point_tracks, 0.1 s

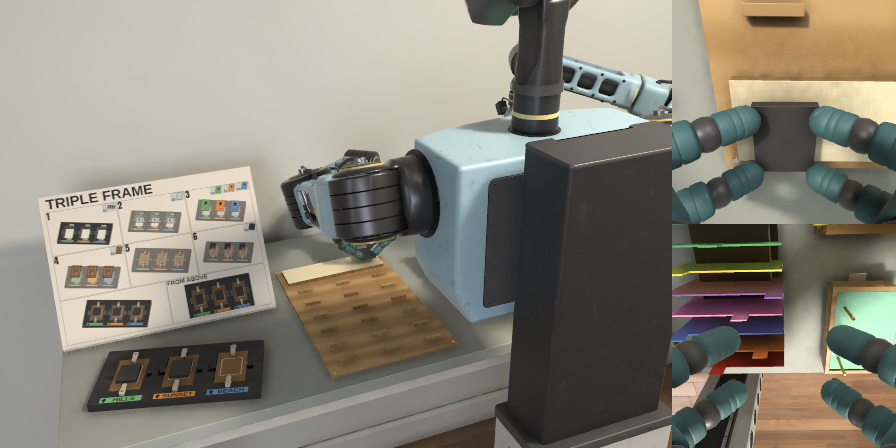R 371 -108 1328, 5 90 42, 95 -18 27, 45, tips 19 -30 115, 19 30 115, -19 30 115, -19 -30 115. L 67 73 1501, 6 90 43, -94 19 -27, 24, tips 19 20 109, 19 -20 109, -19 -20 109, -19 21 108. Base. Camera 726, -5 -90 -42
0: (522.3, 112.2, 1.277)
1: (503.9, 172.4, 1.320)
2: (531.6, 167.5, 1.337)
3: (0.019, -0.030, 0.115)
4: (0.019, 0.030, 0.115)
5: (-0.019, 0.030, 0.115)
6: (-0.019, -0.030, 0.115)
10: (362.1, 207.2, 1.450)
11: (355.2, 256.9, 1.495)
12: (372.9, 253.0, 1.507)
13: (0.019, 0.020, 0.109)
14: (0.019, -0.020, 0.109)
15: (-0.019, -0.020, 0.109)
16: (-0.019, 0.021, 0.108)
base: (0.000, 0.000, 0.000)

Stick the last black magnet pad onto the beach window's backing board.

0: (522.2, 112.2, 1.278)
1: (504.0, 172.4, 1.320)
2: (531.6, 167.5, 1.337)
5: (-0.019, 0.031, 0.115)
6: (-0.019, -0.030, 0.114)
10: (356.1, 200.6, 1.411)
11: (352.4, 251.2, 1.458)
12: (364.4, 248.6, 1.466)
13: (0.019, 0.016, 0.107)
14: (0.019, -0.014, 0.106)
15: (-0.019, -0.014, 0.106)
16: (-0.019, 0.019, 0.107)
